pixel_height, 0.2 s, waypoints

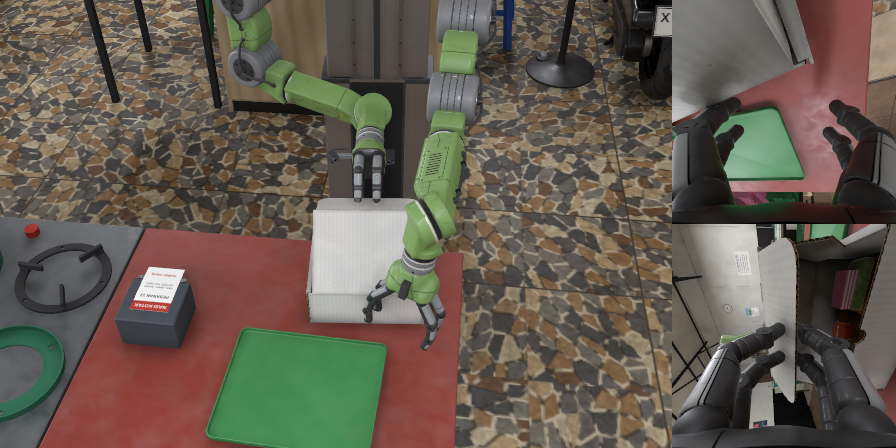R 22 1000 1159, -6 13 -99, 1 99 13, 0, tips 19 -5 145, 18 9 148, -18 9 147, -18 -6 144. L 76 1115 933, -18 98 -7, 86 12 -49, 98, tips 18 58 147, 18 -56 147, -18 -58 147, -18 58 147. Base. Camera 1179, -3 68 74, 100 4 0

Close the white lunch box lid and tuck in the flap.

R367203169507501500500t500498500i500501499m500501499r500498500 L399323063499501499512t500500500i500486496m500500500r500500500 B499500499
